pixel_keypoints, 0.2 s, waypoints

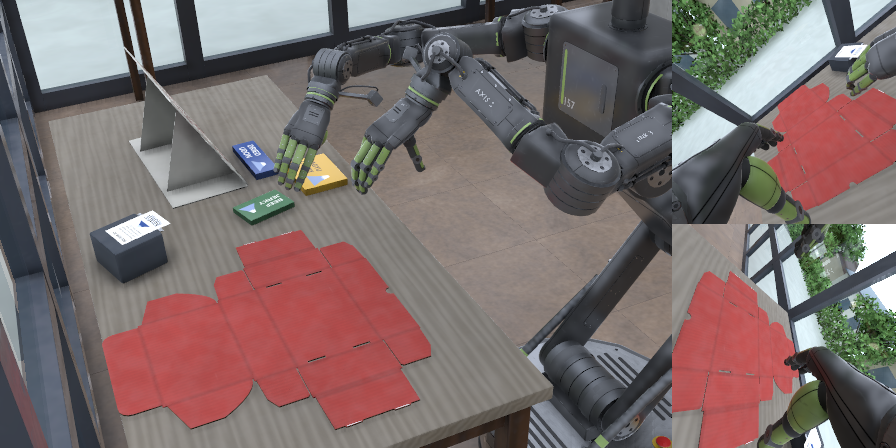R -68 -101 1617, -29 83 47, -18 44 -88, 96, tips 15 -12 123, 21 106 124, 4 106 125, -13 107 122, -28 104 102. L 92 -87 1396, 7 84 54, 93 -26 28, 96, tips 15 12 123, 21 -106 124, 4 -106 125, -13 -107 122, -28 -104 102. Base. Camera 975, -7 -84 -54

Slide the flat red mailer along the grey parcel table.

R481343500471407500458440500i498500500m500478496r500487500l500494503 L549329500582412500521436500 B500500500
